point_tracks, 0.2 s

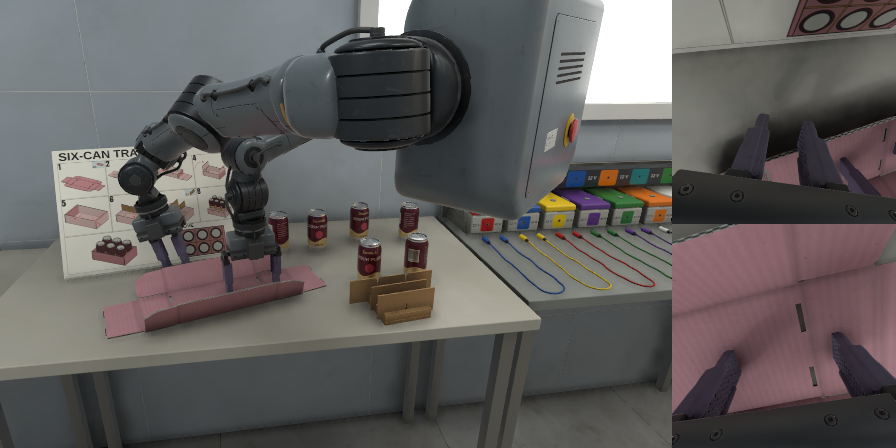R -183 131 1020, -1 93 36, 91 -14 39, 94. L -362 85 1048, 24 89 39, 97 -26 1, 31. Base. Camera 511, 2 -93 -36
0: (249.1, 232.0, 0.977)
1: (226.2, 287.4, 0.997)
2: (276.8, 277.6, 1.042)
10: (154.2, 212.7, 1.001)
11: (185.9, 257.4, 1.048)
12: (163.9, 263.4, 1.047)
base: (0.000, 0.000, 0.000)

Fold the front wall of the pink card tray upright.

0: (250.5, 236.0, 0.982)
1: (228.1, 290.9, 1.005)
2: (278.6, 280.9, 1.047)
10: (153.8, 216.7, 0.978)
11: (187.6, 261.6, 1.025)
12: (165.0, 268.5, 1.024)
